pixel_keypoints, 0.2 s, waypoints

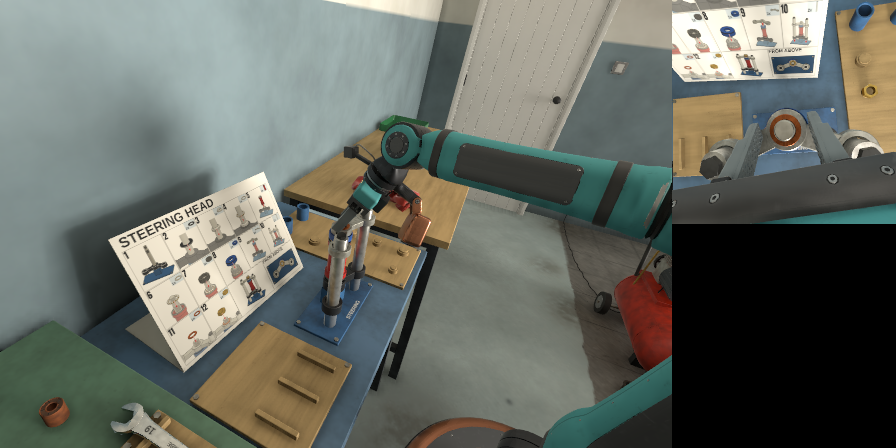R 15 -9 771, -55 62 56, 32 -47 82, 53. Camera 642, 11 -85 -52

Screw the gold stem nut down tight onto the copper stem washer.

R541429488
